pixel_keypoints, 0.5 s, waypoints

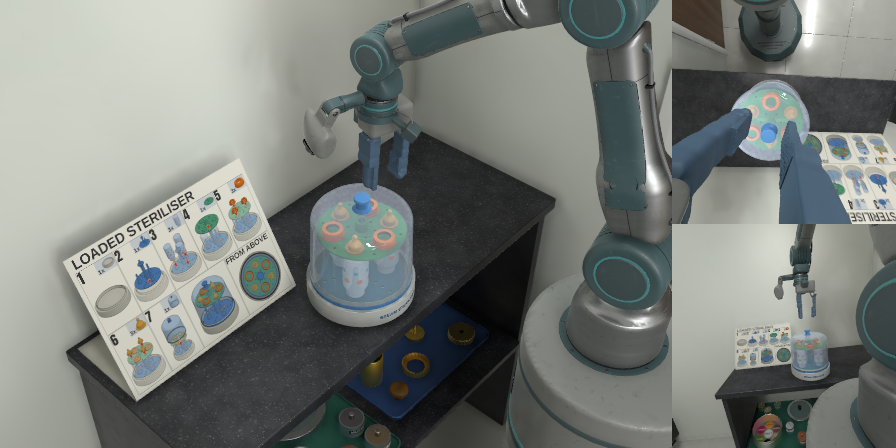R 63 -77 1567, -3 77 64, -84 33 -43, 41. Base. Camera 2101, -1 -76 -65

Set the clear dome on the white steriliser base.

done
